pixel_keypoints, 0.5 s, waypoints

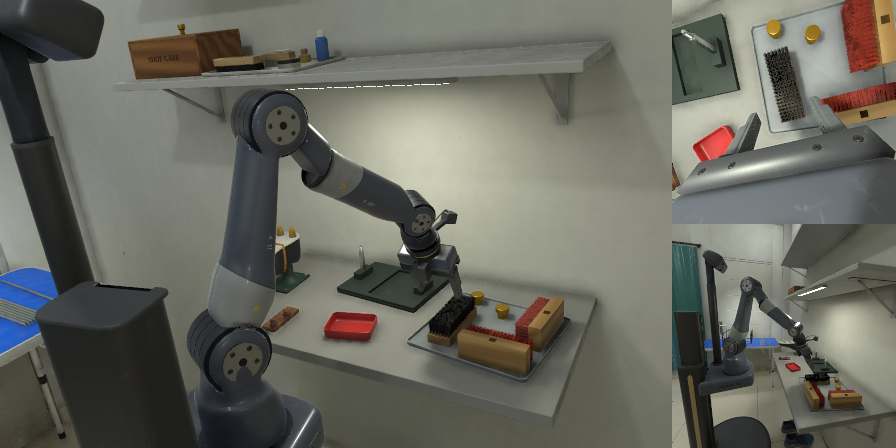R 217 135 1198, 34 70 63, 82 11 -56, 73. Base. Camera 697, -11 -93 -35

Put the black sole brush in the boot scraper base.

R603580556596625552635638554 B500500500
